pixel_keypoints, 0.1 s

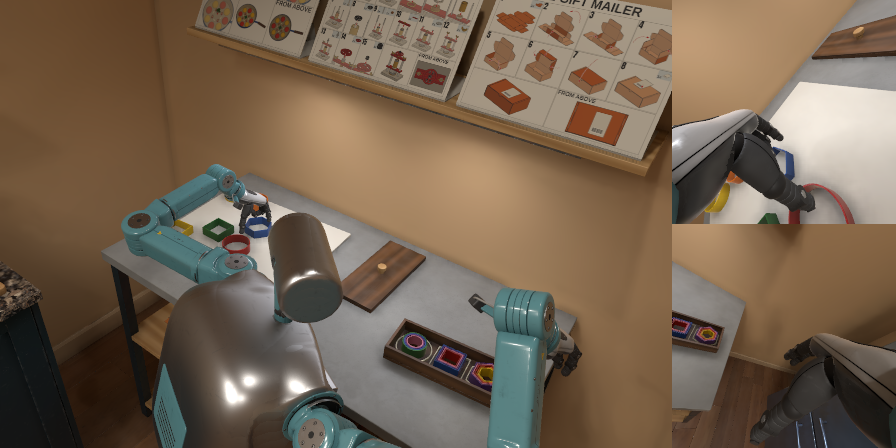R 335 255 944, -6 83 56, 89 -21 41, 96, tips 15 -12 123, 21 106 124, 4 106 125. L -252 0 1771, -5 83 56, -74 35 -58, 61, tips 15 5 124, 15 -98 126, 7 -44 74. Base. Camera 1110, 6 -83 -56

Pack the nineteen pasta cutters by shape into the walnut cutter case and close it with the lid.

R717648500 L403442512396497512413484511t500500500i500499500m500500500
